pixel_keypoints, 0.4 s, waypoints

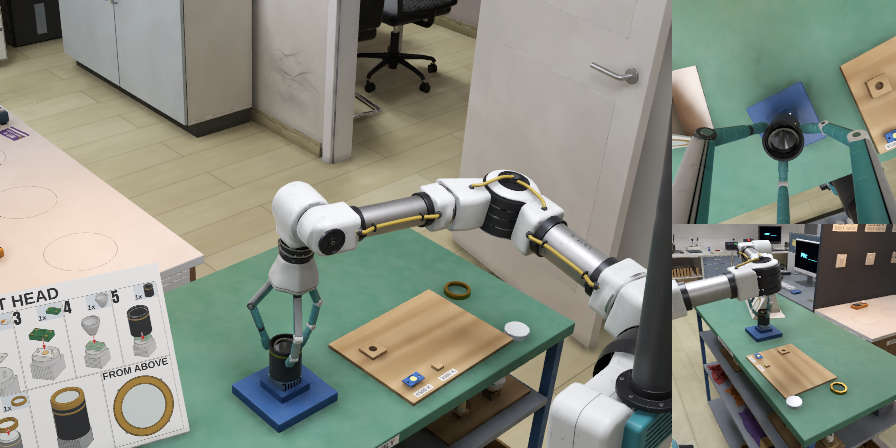R -89 223 1698, -11 85 52, 96 23 -16, 53, tips 0 -33 199, 27 18 198, -29 15 199. Base. Camera 1170, 4 -86 -51

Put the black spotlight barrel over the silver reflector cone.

R455604500427676500472693499t500494500i506503500m494504500 B500500500
